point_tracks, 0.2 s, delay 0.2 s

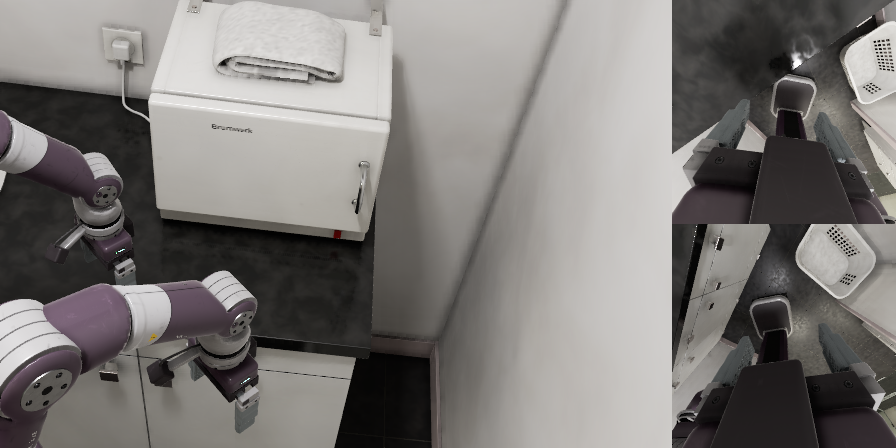R -161 243 1159, -11 65 75, 66 61 -43, 94. L -377 82 1363, -11 65 75, 66 61 -43, 94. Camera 2221, 11 -65 -75
0: (221.9, 349.2, 1.069)
1: (197.4, 367.0, 1.184)
2: (245.9, 423.6, 1.134)
10: (101.4, 225.5, 1.273)
11: (127.6, 294.6, 1.338)
12: (90.5, 250.9, 1.388)

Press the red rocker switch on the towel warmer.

0: (221.9, 367.7, 1.103)
1: (198.1, 383.3, 1.218)
2: (245.3, 438.9, 1.168)
10: (104.1, 243.6, 1.307)
11: (129.6, 310.2, 1.373)
12: (93.3, 267.0, 1.422)
